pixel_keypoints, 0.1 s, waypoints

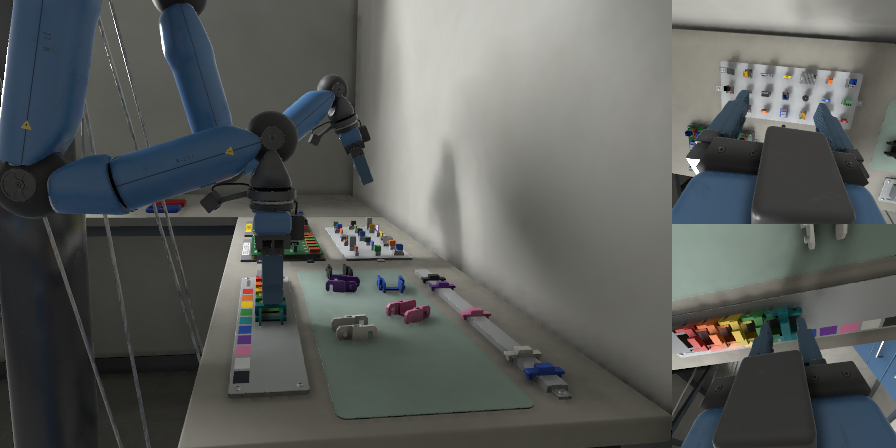R -95 99 755, -2 99 17, 15 17 -97, 36. L 72 -129 1308, 36 87 33, 7 33 -94, 94. Base. Camera 278, 2 -98 -17

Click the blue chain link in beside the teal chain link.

R471462563460567567482584555 L511359499530432499524416499 B501501500
